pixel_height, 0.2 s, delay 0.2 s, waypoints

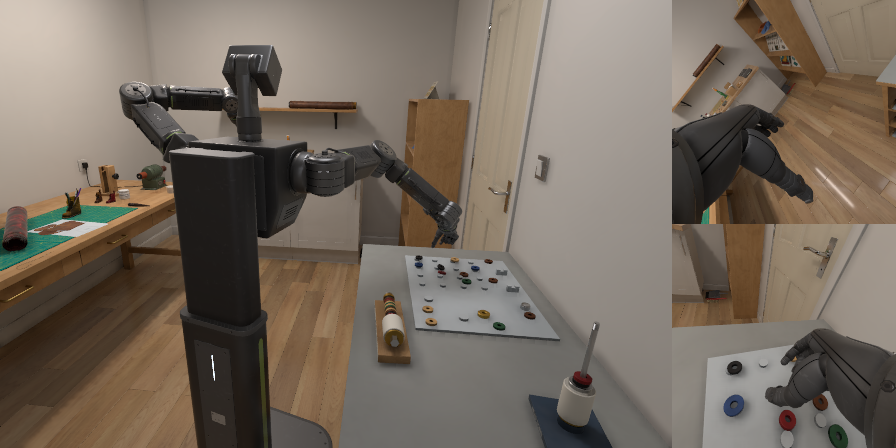R 386 511 1326, -29 90 32, 75 0 66, 23, tips 13 15 104, 13 64 105, 5 36 62, -8 34 55, -18 32 50. L -323 193 1498, 0 100 0, -38 0 -92, 81, tips 13 10 103, 18 -89 104, 3 -89 105, -11 -90 102, -24 -88 86. Base. Camera 626, 1 31 95, 100 -2 0

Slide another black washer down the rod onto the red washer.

R423247068500467500501t500499500i500501500m500500500r500500500l500500499 L251147433500500500500 B500500500
